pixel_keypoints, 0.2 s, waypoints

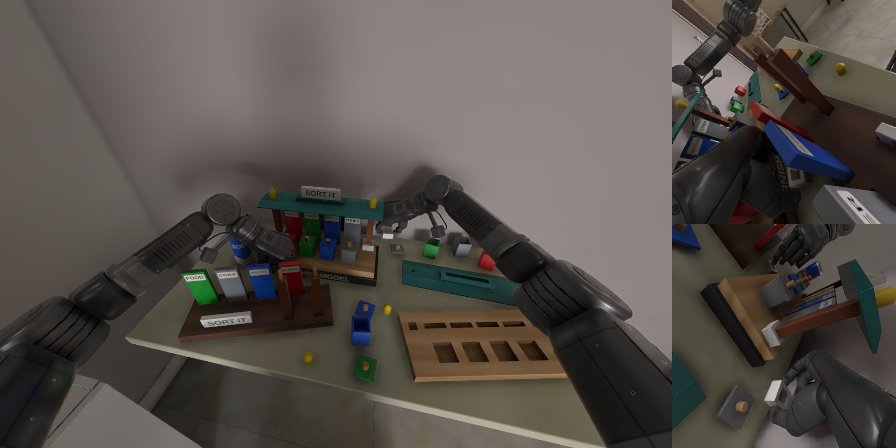R 168 25 722, 4 50 87, -100 -5 7, 16, tips 15 26 124, 15 69 125, 7 44 67, -10 40 60, -21 40 54. L -143 128 599, 3 71 70, -99 -8 13, 29, tips 15 -16 124, 15 -78 126, 6 -44 74, -10 -40 66, -22 -39 59. Base. Camera 498, 0 -81 -58

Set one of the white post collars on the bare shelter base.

R587480393582514404575513408t501509498i501490498m500500496r500501498l500501497 L436526500439568499454571500t500500500i500500500m500500500r500500500l500500501 B500500500
